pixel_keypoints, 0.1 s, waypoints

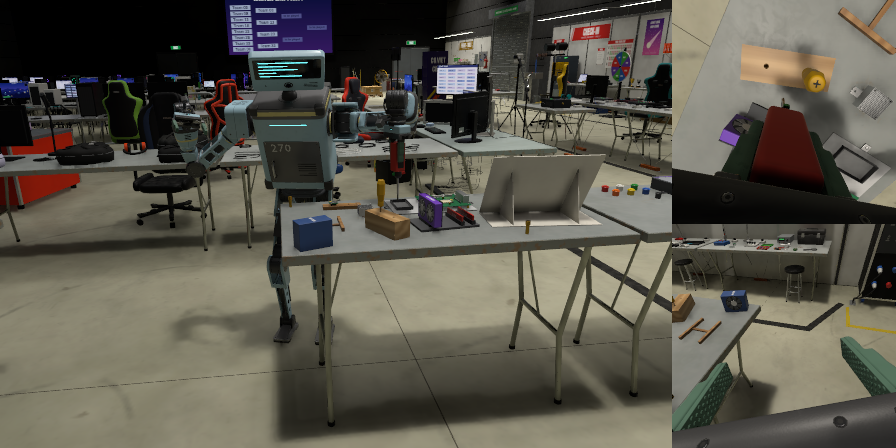R -623 -403 2156, 39 59 -70, -87 -1 -49, 110. L 223 -243 1843, 3 96 29, -43 -25 87, 42. Base. Camera 611, -2 -95 -30

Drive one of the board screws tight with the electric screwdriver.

R350341500371361500340357500 L563349524560396522567398527 B500500500
